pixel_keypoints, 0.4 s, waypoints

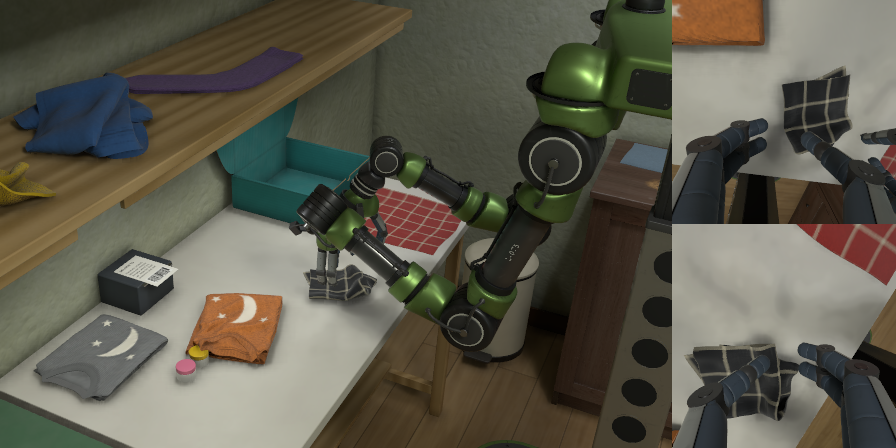R 63 54 1877, 11 86 50, 99 -13 0, 30, tips 0 -24 146, 12 23 146, -12 23 146. L -9 100 1741, 1 77 64, 21 -62 75, 36, tips 0 27 145, 12 -26 146, -12 -26 147. Base. Camera 1040, 3 -87 -49

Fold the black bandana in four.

R522486508516556506539546513t500500499i500500500m500500500 L494504500497555501492584499t500500500i500500500m500501500 B500500500
